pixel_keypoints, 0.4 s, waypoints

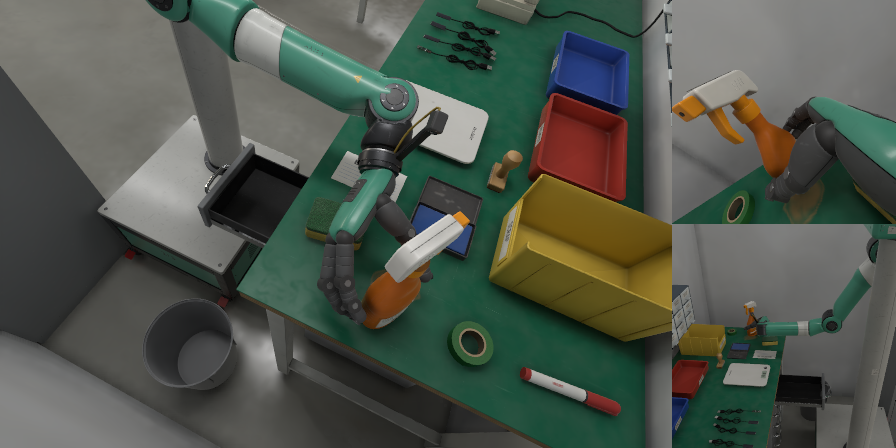R 73 91 503, 39 92 9, -86 40 -33, 96, tips 21 -2 153, 30 115 154, 6 113 154. Camera 1339, 11 -50 -86

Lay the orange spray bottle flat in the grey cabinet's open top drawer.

R517478499581570499518625502t500499500i500493500m500493500
